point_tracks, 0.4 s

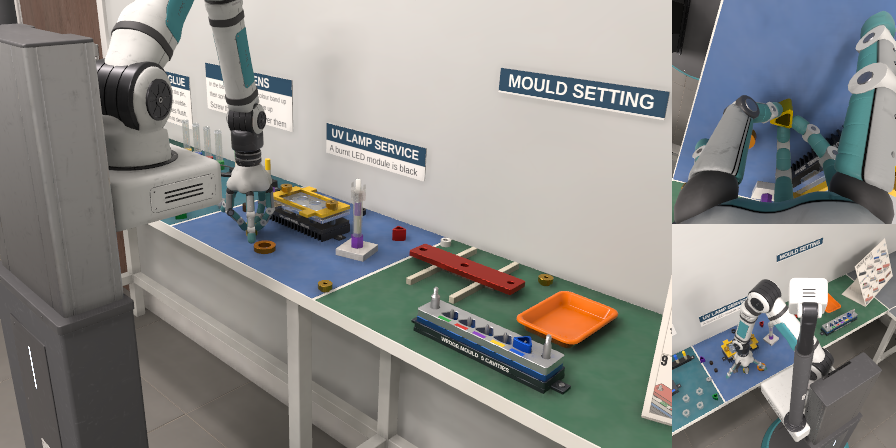R -199 0 1614, 0 93 37, 91 -16 39, 16, tips 0 -16 146, 106 -34 135, 10 13 146, -10 12 146, -105 -34 135. Base. Camera 633, 1 -93 -37
0: (248.2, 174.2, 1.570)
1: (243.1, 224.1, 1.607)
2: (257.8, 221.7, 1.622)
3: (0.000, -0.016, 0.146)
4: (0.106, -0.034, 0.135)
5: (0.010, 0.013, 0.146)
6: (-0.010, 0.012, 0.146)
7: (-0.105, -0.034, 0.135)
base: (0.000, 0.000, 0.000)

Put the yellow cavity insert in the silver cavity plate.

0: (247.7, 161.8, 1.559)
1: (245.6, 211.8, 1.600)
2: (254.4, 210.5, 1.608)
3: (0.000, -0.004, 0.138)
4: (0.100, -0.032, 0.140)
5: (0.001, 0.003, 0.139)
6: (-0.001, 0.001, 0.139)
7: (-0.096, -0.031, 0.143)
